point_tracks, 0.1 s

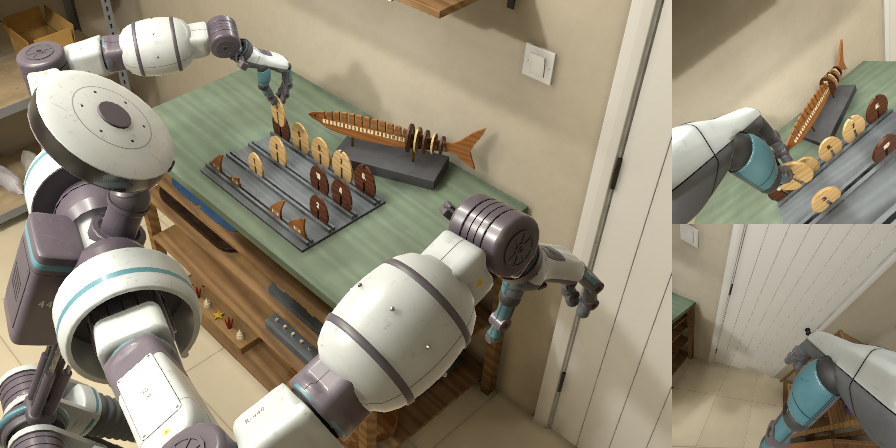R 293 135 1123, 3 76 65, 91 -29 29, 119, tips 21 -14 152, 30 130 154, 6 130 155. L -164 -353 2150, 7 73 68, -85 40 -34, 1, tips 22 -47 153, 30 -68 154, 5 -68 155. Base. Camera 1360, -3 -76 -65
0: (548.3, 255.3, 1.044)
1: (495.2, 331.0, 1.102)
2: (574.8, 300.2, 1.143)
3: (0.021, -0.014, 0.152)
4: (0.030, 0.130, 0.154)
5: (0.006, 0.130, 0.155)
10: (270.8, 58.9, 2.069)
11: (273.2, 97.8, 2.147)
12: (279.7, 95.2, 2.154)
13: (0.022, -0.047, 0.153)
14: (0.030, -0.068, 0.154)
15: (0.005, -0.068, 0.155)
base: (0.000, 0.000, 0.000)

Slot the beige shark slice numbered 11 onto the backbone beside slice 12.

0: (548.6, 255.1, 1.045)
1: (495.5, 330.8, 1.103)
2: (575.0, 300.0, 1.144)
10: (289.0, 54.6, 2.051)
11: (290.8, 93.8, 2.129)
12: (297.6, 91.9, 2.134)
13: (0.023, -0.063, 0.148)
14: (0.030, -0.058, 0.150)
15: (0.006, -0.062, 0.152)
